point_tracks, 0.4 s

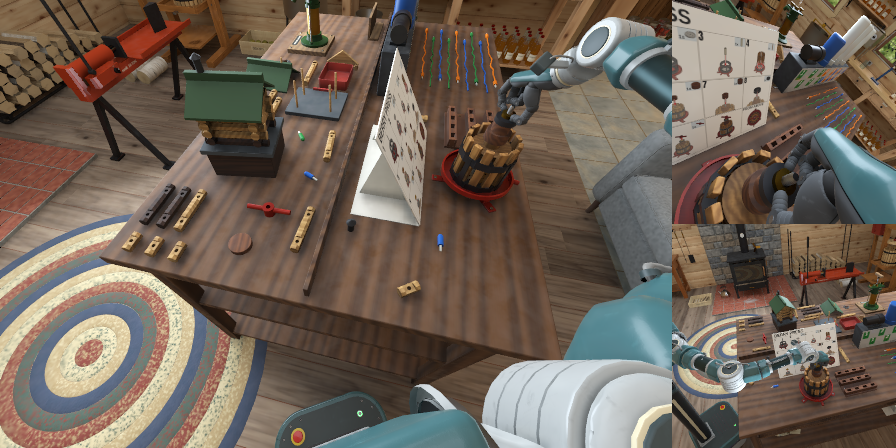R 410 -255 672, -2 58 81, -23 -79 56, 13, tips 17 27 107, 18 65 107, 6 45 64, -10 42 57, -22 41 52. Base. Camera 630, 0 -58 -82
0: (536.1, 64.0, 0.574)
1: (510.2, 120.4, 0.662)
2: (502.2, 112.3, 0.681)
3: (0.017, 0.027, 0.107)
4: (0.018, 0.065, 0.107)
5: (0.006, 0.045, 0.064)
6: (-0.010, 0.042, 0.057)
7: (-0.022, 0.041, 0.052)
base: (0.000, 0.000, 0.000)

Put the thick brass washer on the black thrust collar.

0: (536.6, 63.6, 0.572)
1: (516.9, 126.7, 0.645)
2: (496.8, 106.4, 0.693)
3: (0.015, -0.003, 0.125)
4: (0.020, 0.101, 0.126)
5: (0.004, 0.081, 0.123)
6: (-0.010, 0.041, 0.061)
7: (-0.021, 0.040, 0.053)
base: (0.000, 0.000, -0.001)
